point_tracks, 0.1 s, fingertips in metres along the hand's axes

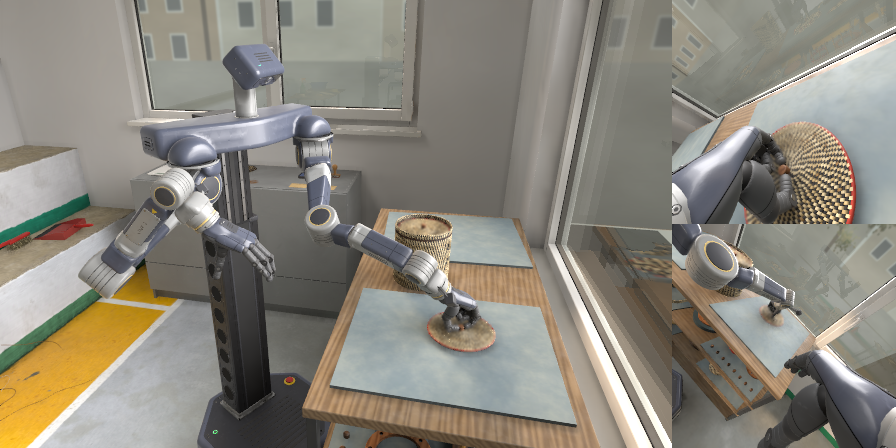R -205 108 1011, 4 92 39, 100 -5 1, 96, tips 15 -12 123, 21 106 124, 4 106 125, -13 107 122, -28 104 102. L 333 282 1219, 7 91 40, -96 17 -23, 5, tips 17 -31 106, 19 -59 108, 7 -43 74, -9 -40 66, -21 -39 60. Base. Camera 752, -1 -92 -39
0: (235.4, 221.9, 0.964)
1: (216.1, 273.2, 1.011)
2: (268.6, 270.6, 1.012)
3 thumb: (0.015, -0.012, 0.123)
4 index: (0.021, 0.106, 0.124)
5 middle: (0.004, 0.106, 0.125)
6 ring: (-0.013, 0.107, 0.122)
7 little: (-0.028, 0.104, 0.102)
10: (462.0, 290.5, 1.171)
11: (455.8, 330.0, 1.216)
12: (464.2, 327.9, 1.222)
13 thumb: (0.017, -0.031, 0.106)
14 index: (0.019, -0.059, 0.108)
15 middle: (0.007, -0.043, 0.074)
16 ring: (-0.009, -0.040, 0.066)
17 little: (-0.021, -0.039, 0.060)
base: (0.000, 0.000, 0.000)

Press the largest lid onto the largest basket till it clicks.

0: (235.5, 222.0, 0.964)
1: (216.2, 273.3, 1.011)
2: (268.7, 270.7, 1.011)
10: (462.1, 290.7, 1.171)
11: (456.8, 330.1, 1.217)
12: (463.5, 328.3, 1.222)
13 thumb: (0.017, -0.034, 0.106)
14 index: (0.018, -0.056, 0.108)
15 middle: (0.007, -0.043, 0.075)
17 little: (-0.021, -0.039, 0.059)
